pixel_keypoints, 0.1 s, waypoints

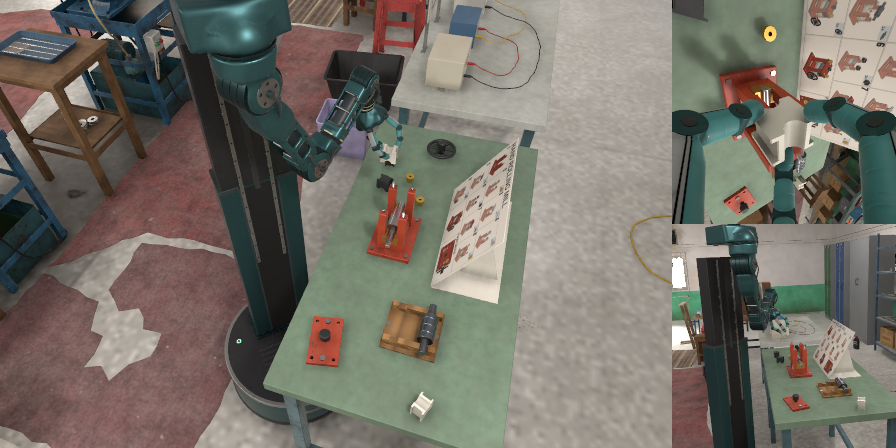R 158 -225 1509, 51 73 45, 51 16 -85, 43, tips 0 -29 152, 25 14 152, -27 16 152. Base. Camera 1233, -2 -66 -75

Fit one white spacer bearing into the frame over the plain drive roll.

R536336505550385501560386509t500503499i496498499m508495497 B554499489
